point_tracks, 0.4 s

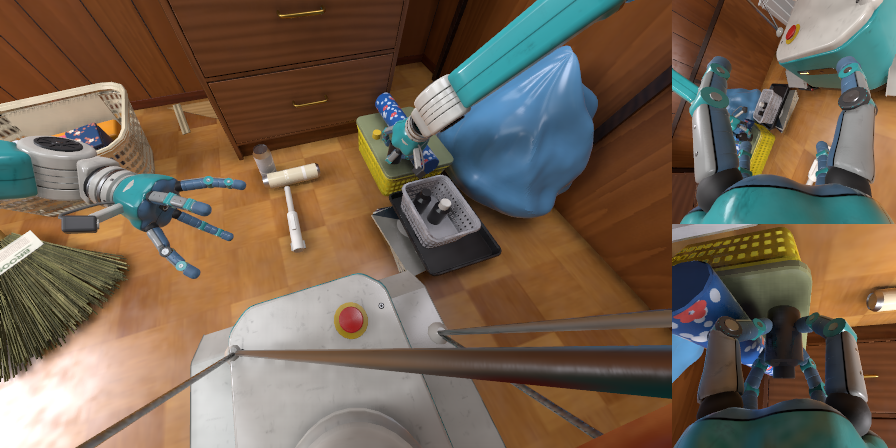R 159 -197 590, -9 1 100, -79 -61 -6, 37, tips 0 -26 122, 26 0 122, 0 25 121, -25 0 122. L -179 2 337, 92 36 13, -30 89 -34, 126, tips 0 73 123, 73 0 123, 0 -73 123, -73 0 123. Camera 576, 0 -49 -87
0: (415.7, 129.0, 0.471)
1: (403.7, 155.2, 0.592)
2: (386.9, 141.6, 0.588)
3: (0.000, -0.026, 0.122)
4: (0.026, 0.000, 0.122)
5: (0.000, 0.025, 0.121)
6: (-0.025, 0.000, 0.122)
10: (132.8, 193.8, 0.321)
11: (190.6, 271.0, 0.312)
12: (237.8, 183.9, 0.362)
13: (0.000, 0.073, 0.123)
14: (0.073, 0.000, 0.123)
15: (0.000, -0.073, 0.123)
16: (-0.073, 0.000, 0.123)

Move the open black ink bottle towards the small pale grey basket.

0: (415.7, 130.6, 0.473)
1: (401.6, 154.7, 0.594)
2: (389.2, 144.6, 0.591)
3: (0.000, -0.020, 0.120)
4: (0.015, 0.000, 0.118)
5: (0.000, 0.016, 0.118)
6: (-0.015, 0.000, 0.118)
10: (132.9, 193.9, 0.321)
11: (190.7, 271.0, 0.312)
12: (237.8, 184.0, 0.362)
